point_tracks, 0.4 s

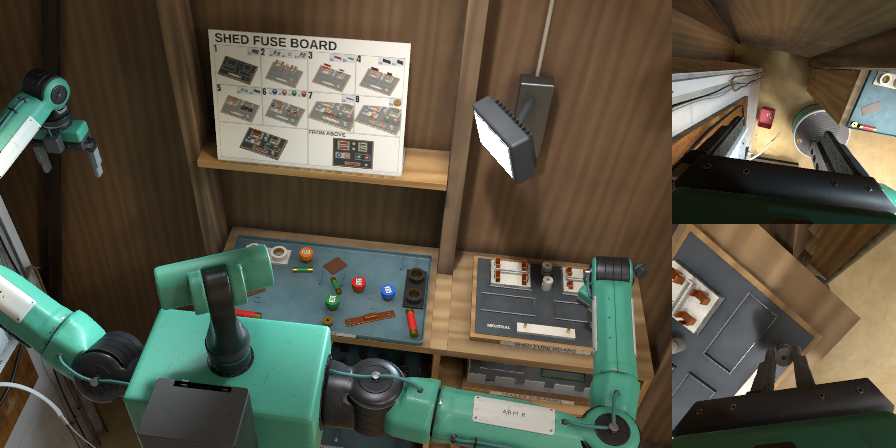R 592 230 1655, 17 62 76, 65 51 -56, 23. L -587 -124 1652, 2 72 69, 99 9 -12, 110. Base. Camera 1387, -2 -72 -69
0: (605.7, 296.9, 1.563)
1: (591.9, 320.5, 1.667)
2: (608.2, 331.8, 1.643)
10: (56.4, 123.5, 1.569)
11: (99.1, 169.7, 1.644)
12: (43.9, 165.0, 1.659)
base: (0.000, 0.000, 0.000)

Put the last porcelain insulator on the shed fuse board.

0: (603.3, 303.3, 1.578)
1: (594.0, 329.4, 1.676)
2: (601.6, 334.7, 1.664)
10: (56.2, 123.6, 1.568)
11: (98.9, 169.8, 1.644)
12: (43.7, 165.1, 1.659)
